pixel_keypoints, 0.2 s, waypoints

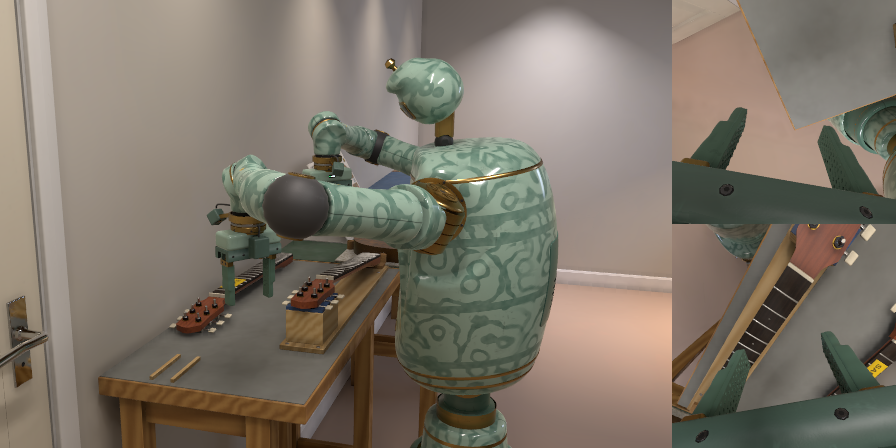R -21 -12 1723, 0 97 22, -86 11 -50, 70. L -158 127 1315, -1 98 22, 78 -13 61, 70. Base. Camera 606, 1 -98 -22

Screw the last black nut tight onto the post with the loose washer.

done
